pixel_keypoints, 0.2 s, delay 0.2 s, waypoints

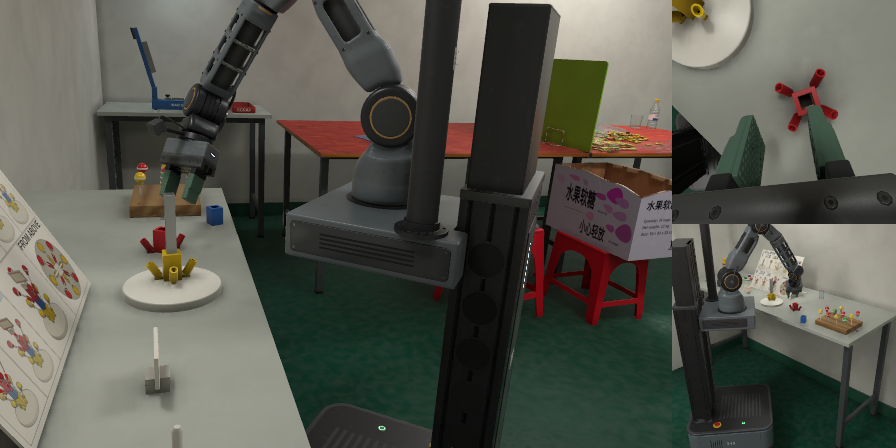R -302 -58 1077, -22 95 -22, -93 -14 33, 40. Base. Camera 394, 5 -95 -30

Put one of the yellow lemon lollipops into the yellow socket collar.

R371350566356432573341424588 B501500500
